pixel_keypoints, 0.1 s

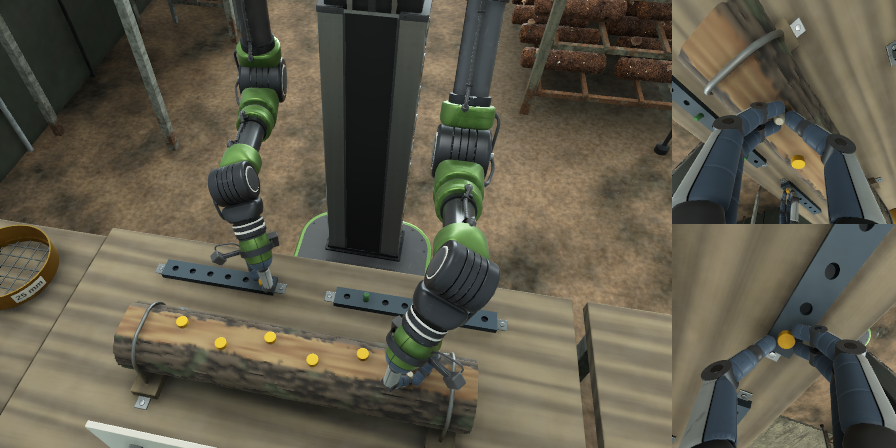R -153 116 1084, 2 63 78, -42 -70 57, 18, tips 0 -18 146, 12 17 147, -12 17 147. L 114 242 822, 3 62 78, -79 49 -36, 1, tips 0 9 146, 12 -8 146, -12 -10 147. Base. Camera 945, -2 -63 -78

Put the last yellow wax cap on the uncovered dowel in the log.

R419530501429586505425576496t500504500i500494500m500495500 L577675500565732499576718501t500503500i500497500m500498499 B500500500
